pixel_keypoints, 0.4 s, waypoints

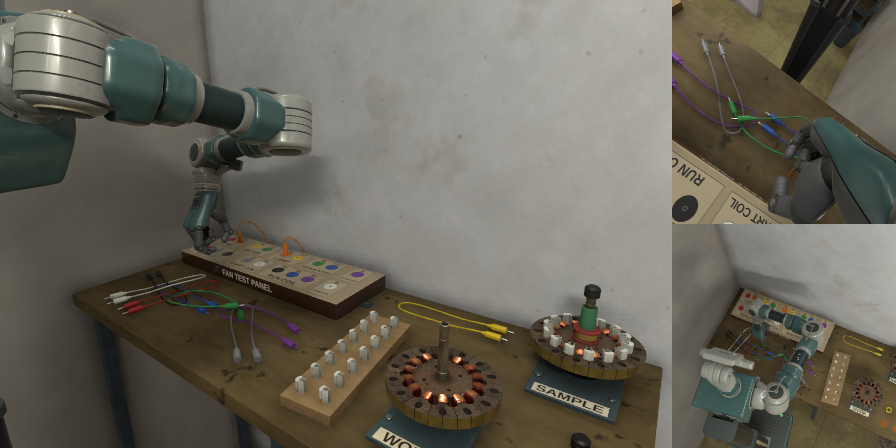R -273 57 997, 34 83 44, -50 56 -66, 12, tips 17 28 106, 17 66 108, 6 43 74, -10 41 66, -22 39 60. Base. Camera 439, -3 -96 -28

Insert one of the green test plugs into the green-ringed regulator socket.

R355513458387573451380587435t500499500i500500500m500500500r500500500l500500500 B500500500
